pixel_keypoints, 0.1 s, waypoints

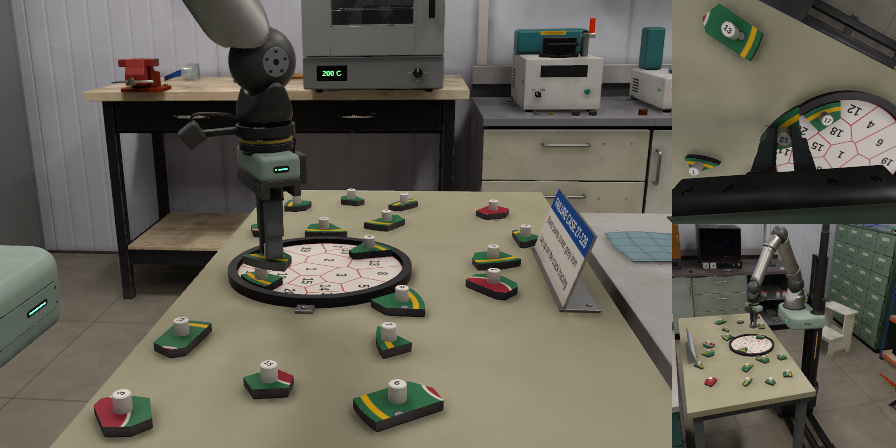R -80 27 886, 2 96 28, -37 -25 89, 16. Base. Camera 354, -2 -96 -28

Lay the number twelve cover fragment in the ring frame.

R421379543426520550426513534
